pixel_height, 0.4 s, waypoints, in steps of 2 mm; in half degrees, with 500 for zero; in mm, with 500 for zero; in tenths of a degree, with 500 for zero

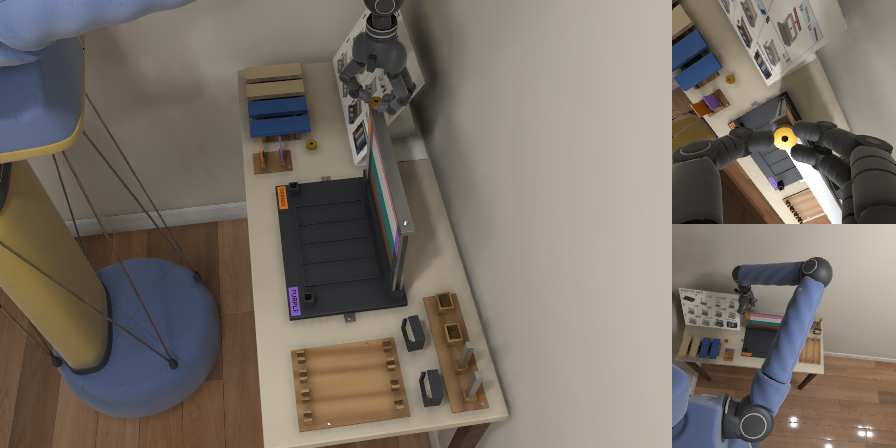R 87 916 975, 0 100 0, 91 0 -42, 19, tips 0 -23 159, 15 19 161, -15 19 160. Base. Camera 2066, 0 81 58, 100 0 0

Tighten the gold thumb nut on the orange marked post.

R375102574500568499484t500512492i500490494m500490495
